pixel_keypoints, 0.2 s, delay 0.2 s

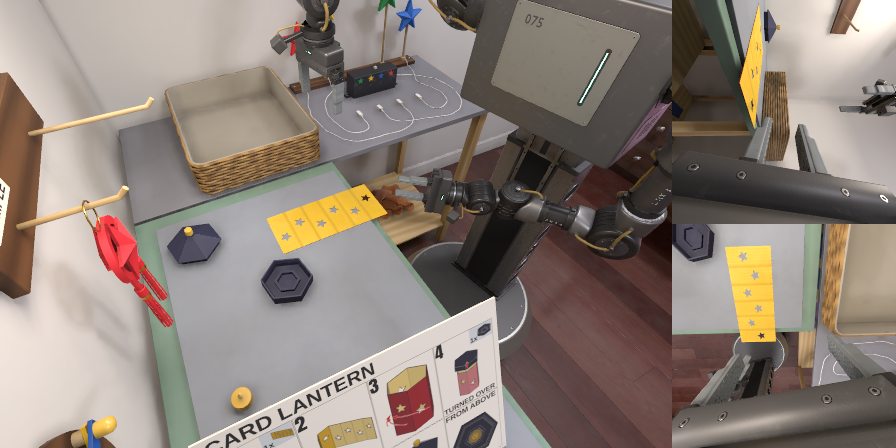R -34 -288 809, 1 65 76, -62 -59 52, 110. L 175 -100 950, -99 -15 4, 9 -78 -62, 32. Base. Camera 717, -1 -65 -76

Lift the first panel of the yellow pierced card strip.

R482228500 L607446511563433508561455514
